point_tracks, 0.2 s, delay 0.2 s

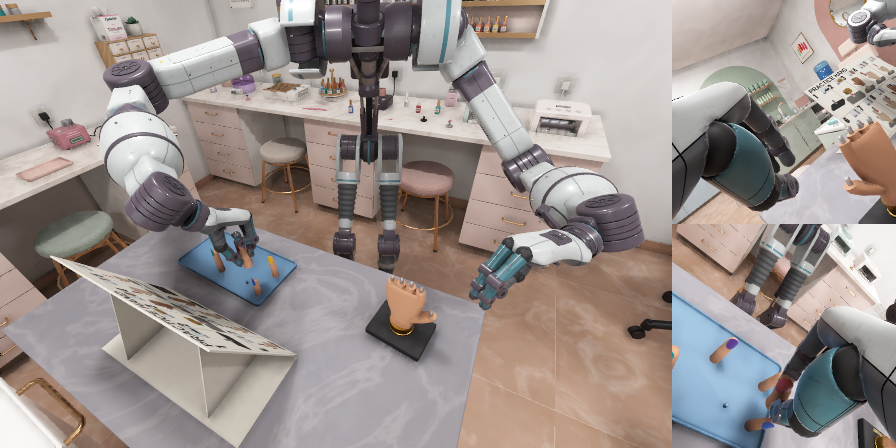R -225 76 761, 19 82 54, 58 -54 61, 5, tips 21 41 153, 24 77 155, 9 56 79. L 264 125 546, -57 78 26, 71 30 64, 11, tips 22 -42 153, 30 -73 155, 6 -73 155. Base. Camera 646, -6 -78 -62
0: (224.5, 213.0, 0.697)
1: (239.2, 257.1, 0.754)
2: (246.9, 251.1, 0.769)
3: (0.021, 0.041, 0.153)
4: (0.024, 0.077, 0.155)
5: (0.009, 0.056, 0.079)
10: (535.2, 241.6, 0.515)
11: (488.5, 295.2, 0.556)
12: (481.5, 292.6, 0.537)
13: (0.022, -0.042, 0.153)
14: (0.030, -0.073, 0.155)
15: (0.006, -0.073, 0.155)
base: (0.000, 0.000, 0.000)

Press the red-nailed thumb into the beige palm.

0: (238.3, 213.0, 0.674)
1: (252.6, 260.1, 0.724)
2: (260.3, 256.1, 0.732)
3: (0.022, 0.052, 0.150)
4: (0.025, 0.067, 0.152)
10: (535.2, 241.8, 0.515)
11: (488.5, 295.4, 0.556)
12: (481.5, 292.8, 0.537)
13: (0.022, -0.042, 0.154)
15: (0.006, -0.074, 0.155)
